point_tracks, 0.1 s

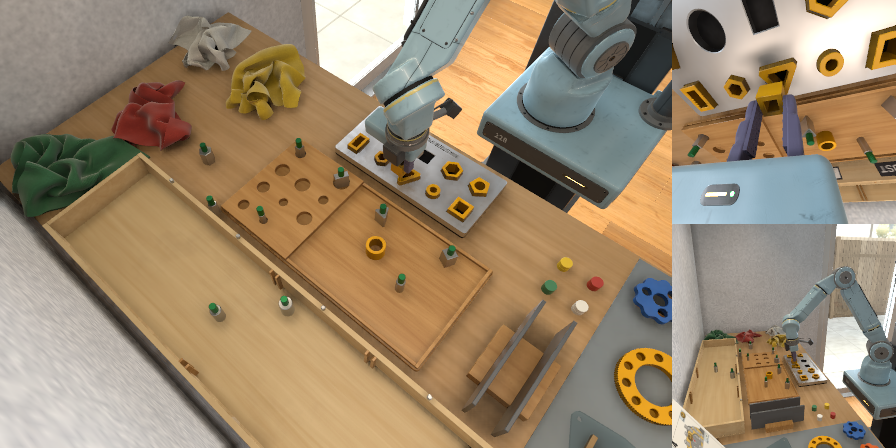R 126 -107 819, 12 42 90, 72 59 -37, 25. Base. Camera 737, -3 -50 -87
0: (406.4, 122.3, 0.711)
1: (395.8, 156.7, 0.827)
2: (415.0, 170.2, 0.810)
base: (0.000, 0.000, 0.000)

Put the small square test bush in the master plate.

0: (426.9, 106.6, 0.727)
1: (418.7, 146.1, 0.838)
2: (427.6, 151.7, 0.831)
